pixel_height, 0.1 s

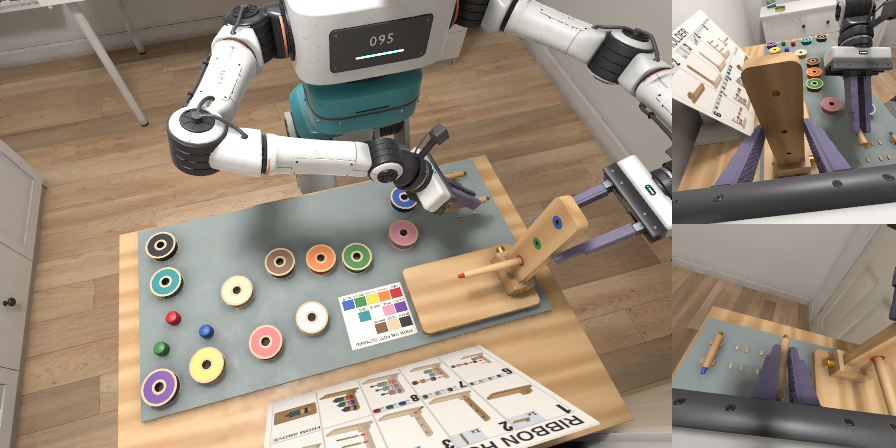R 278 698 443, 77 63 9, 25 -17 -95, 13. L 364 603 303, -79 57 -21, -25 0 97, 60. Base. Camera 799, -1 88 48, 100 1 0

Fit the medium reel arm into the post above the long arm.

R478213134485501496487 L550238196500500500490 B500500500
